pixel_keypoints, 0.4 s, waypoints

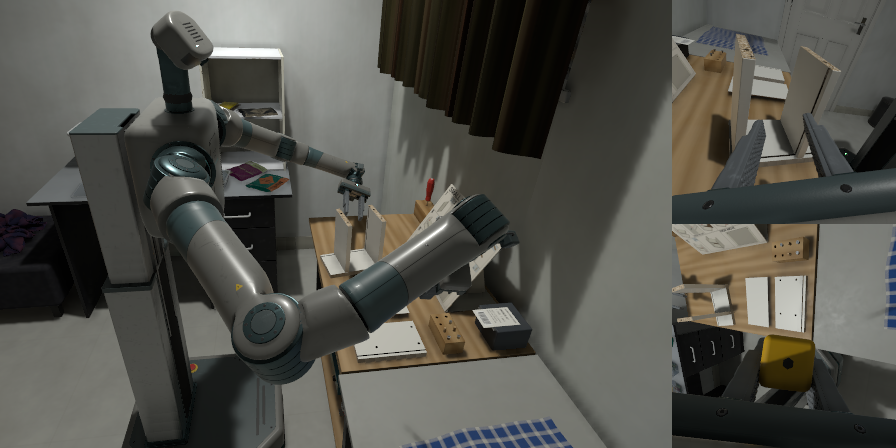R 183 119 852, -11 46 88, -3 88 -47, 42. L 67 -36 1612, -5 71 -70, -91 -31 -26, 50. Base. Camera 909, 4 -87 -50

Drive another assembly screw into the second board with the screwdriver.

R608551499587567496589604502 L516486523518508515534505516 B500500500
